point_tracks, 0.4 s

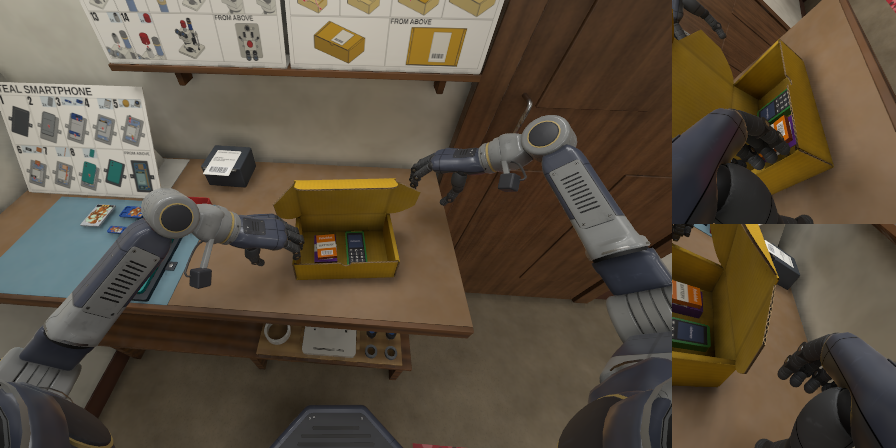R 218 -73 642, -18 55 81, -85 -50 15, 60, tips 15 9 124, 21 84 126, 4 85 125, -13 85 121, -27 87 109. L -126 73 597, 5 50 86, -97 23 -7, 60, tips 15 -9 124, 21 -84 125, 4 -84 125, -12 -85 122, -28 -87 110. Base. Head 0 50. Camera 586, 0 -64 -77
0: (456.1, 152.5, 0.545)
1: (444.2, 200.0, 0.636)
2: (413.2, 183.5, 0.649)
3: (0.015, 0.009, 0.124)
4: (0.021, 0.084, 0.126)
5: (0.004, 0.085, 0.125)
6: (-0.013, 0.085, 0.121)
7: (-0.027, 0.087, 0.109)
10: (261.1, 230.0, 0.494)
11: (258.5, 261.0, 0.594)
12: (295.0, 252.3, 0.600)
13: (0.015, -0.009, 0.124)
14: (0.021, -0.084, 0.125)
15: (0.004, -0.084, 0.125)
16: (-0.012, -0.085, 0.122)
17: (-0.028, -0.087, 0.110)
base: (0.000, 0.000, 0.000)
head: (-0.001, 0.871)

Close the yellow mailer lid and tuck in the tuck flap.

0: (456.4, 152.8, 0.544)
1: (444.3, 200.2, 0.636)
2: (413.4, 183.8, 0.648)
3: (0.016, 0.009, 0.124)
6: (-0.012, 0.086, 0.121)
10: (260.9, 236.7, 0.506)
11: (257.9, 265.9, 0.606)
12: (293.6, 257.4, 0.613)
17: (-0.027, -0.087, 0.110)
